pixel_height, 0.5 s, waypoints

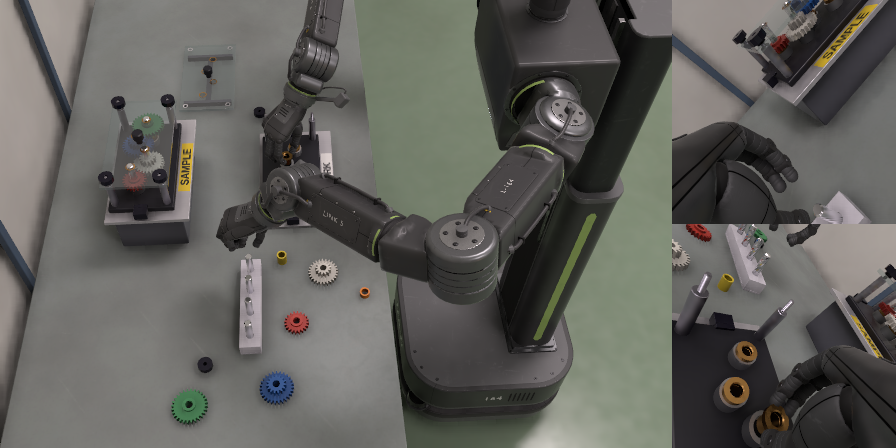R -95 1113 1004, 0 100 0, -71 0 -70, 17, tips 12 26 104, 20 55 105, 5 55 105, -8 35 47, -18 35 43. L -153 1057 752, 0 100 0, 99 0 -12, 22, tips 13 -22 104, 20 -57 105, 5 -57 105, -8 -34 56, -18 -33 50. Base. Camera 1173, 0 80 60, 100 0 0

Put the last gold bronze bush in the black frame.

R285155054500524501485t501510497i499495499m500496499r500500500l500500500 L245241115500500500501t500500500i500500500m500500500r500500500l500500499 B500500500
